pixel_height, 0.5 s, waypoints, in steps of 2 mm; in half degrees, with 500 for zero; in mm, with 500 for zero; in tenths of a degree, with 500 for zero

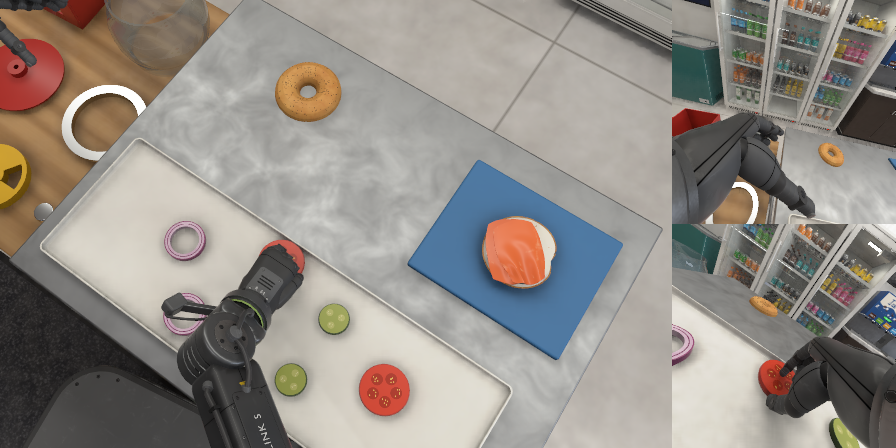R -103 863 254, -1 96 30, 56 -24 80, 17, tips 13 19 104, 13 60 105, 5 36 62, -8 34 56, -17 33 50. L -367 647 501, 75 63 -21, -19 -10 -98, 81, tips 13 10 103, 18 -89 104, 3 -89 105, -11 -90 102, -24 -88 86. Base. Camera 1765, -1 94 35, 100 1 0

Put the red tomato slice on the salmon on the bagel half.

R269267456537501474500t499501500i500500500m500500499l500500500 L044026559500500500500 B500500500
